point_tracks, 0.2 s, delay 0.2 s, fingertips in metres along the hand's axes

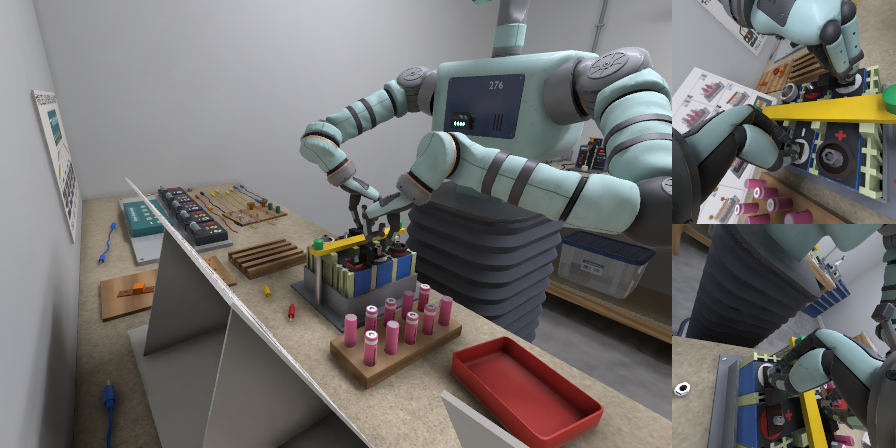R 64 3 744, -2 94 34, 100 4 -6, 1, tips 13 29 104, 13 49 105, 5 37 55. L 82 44 636, -1 94 34, 100 3 -7, 1, tips 12 -30 104, 15 -50 105, 5 -37 54. Base. Camera 378, 2 -94 -34
0: (366.5, 170.8, 0.703)
1: (358.9, 224.2, 0.745)
2: (368.6, 224.6, 0.744)
3 thumb: (0.013, 0.029, 0.104)
4 index: (0.013, 0.049, 0.105)
5 middle: (0.005, 0.037, 0.055)
10: (381.4, 184.3, 0.595)
11: (383.5, 246.4, 0.635)
12: (372.3, 246.0, 0.636)
13 thumb: (0.012, -0.030, 0.104)
14 index: (0.015, -0.050, 0.105)
15 middle: (0.005, -0.037, 0.054)
base: (0.000, 0.000, 0.000)

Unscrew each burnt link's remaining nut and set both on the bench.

0: (366.9, 170.5, 0.703)
1: (358.7, 223.6, 0.746)
2: (369.4, 224.6, 0.742)
3 thumb: (0.013, 0.027, 0.104)
4 index: (0.013, 0.051, 0.105)
5 middle: (0.005, 0.037, 0.056)
10: (381.5, 184.4, 0.595)
11: (384.1, 246.9, 0.633)
12: (371.6, 245.7, 0.638)
13 thumb: (0.012, -0.028, 0.104)
14 index: (0.014, -0.052, 0.106)
15 middle: (0.005, -0.037, 0.055)
